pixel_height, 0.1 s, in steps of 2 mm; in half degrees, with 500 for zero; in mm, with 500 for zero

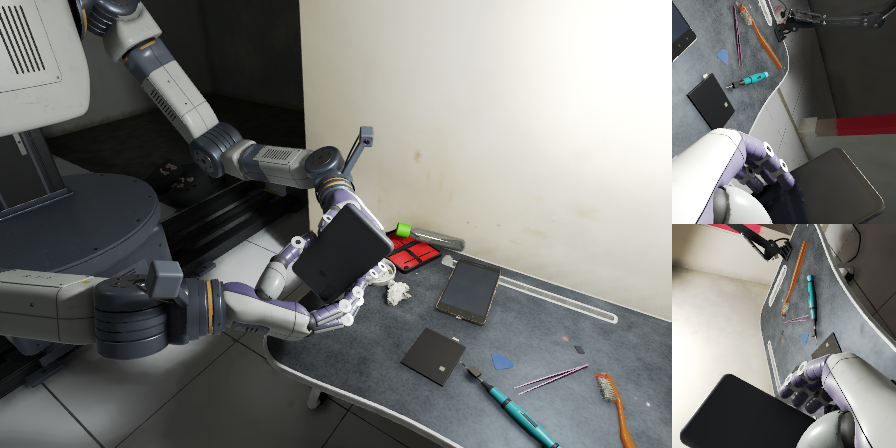R -6 298 380, 63 -18 75, 71 54 -46, 68, tips 15 5 125, 21 89 126, 4 88 125, -12 89 122, -27 89 109. L 10 296 414, -33 -19 -92, -76 -52 38, 49, tips 17 -15 125, 21 -71 124, 3 -88 126, -13 -86 122, -27 -78 109. Camera 692, 0 53 85, 100 0 0

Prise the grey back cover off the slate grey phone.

R331264197500500500485t500511500i500491500m500488500r500488500l499490500 L343246198500500500485t500486498i500500500m501510499r500503500
